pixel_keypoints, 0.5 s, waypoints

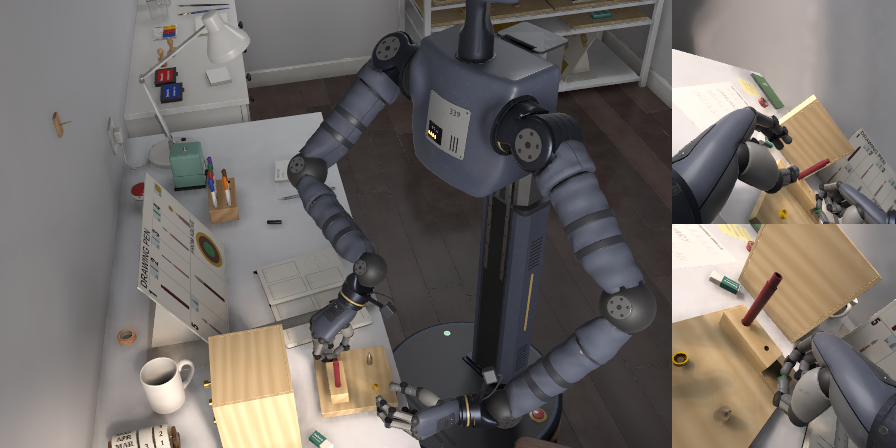R -9 292 1627, 1 80 60, -87 31 -40, 0, tips 18 36 106, 19 54 108, 7 43 70, -10 40 62, -21 40 56. L 103 335 1450, -80 -33 50, 59 -53 61, 30, tips 15 -24 124, 24 -69 125, 6 -69 125, -10 -40 66, -22 -39 60. Base. Camera 1268, -6 -78 -62

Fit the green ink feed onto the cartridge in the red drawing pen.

R493618482499675484489683482t500501499i500498499m500500501r500500500l500500499 L605796500559740501543769499t500500500i500500500m501500501r500500500l500500500 B500500500
